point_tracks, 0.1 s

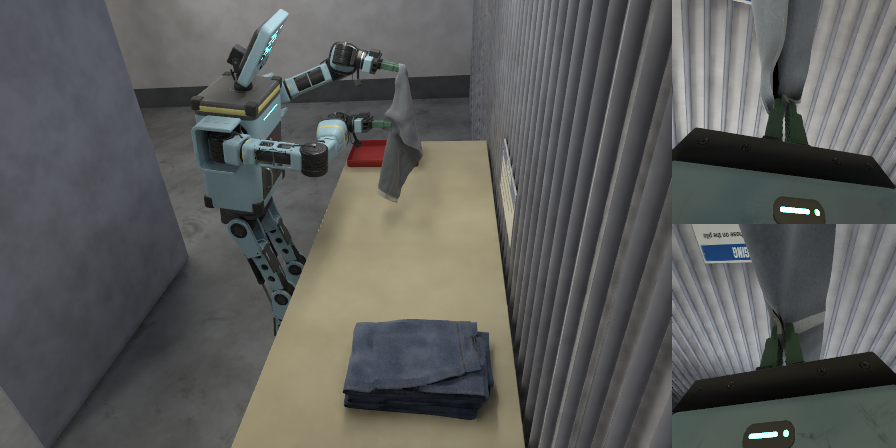R 199 -375 1848, 95 6 -31, 31 -36 88, 6. L 225 -562 1778, 96 26 -11, 24 -56 79, 5. Base. Camera 1127, -10 -84 -54
0: (357.3, 123.0, 1.885)
1: (387.4, 123.6, 1.837)
2: (388.9, 122.4, 1.860)
10: (365.2, 59.8, 1.791)
11: (397.8, 66.2, 1.788)
12: (396.8, 68.4, 1.768)
base: (0.000, 0.000, 0.000)

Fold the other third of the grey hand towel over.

0: (355.3, 123.7, 1.863)
1: (386.1, 123.6, 1.818)
2: (387.2, 123.1, 1.838)
10: (365.1, 59.8, 1.791)
11: (397.8, 66.1, 1.789)
12: (396.7, 68.4, 1.768)
